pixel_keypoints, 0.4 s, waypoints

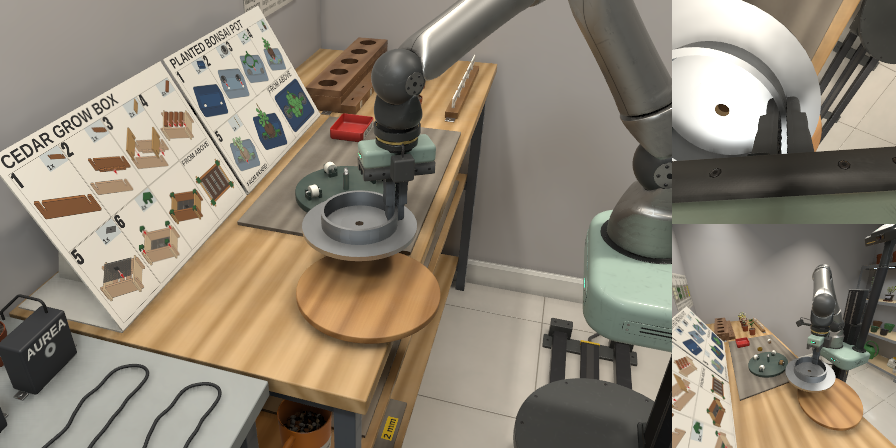R 94 -20 1024, 2 84 54, 98 -12 15, 5. Base. Camera 636, -2 -84 -53

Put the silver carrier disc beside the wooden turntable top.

R566447460557550462570547462
